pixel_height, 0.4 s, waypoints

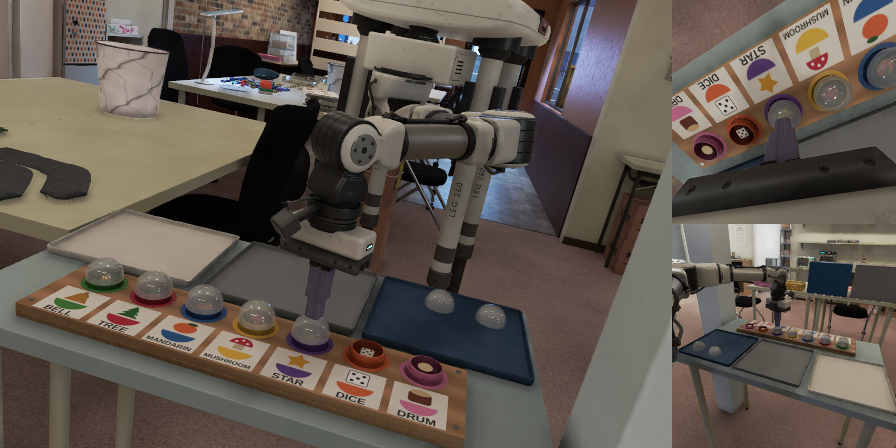R 33 341 654, 0 100 0, -89 0 45, 0. Base. Camera 411, 6 32 95, 98 -17 0

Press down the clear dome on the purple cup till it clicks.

R312317055500500500501 B499500500
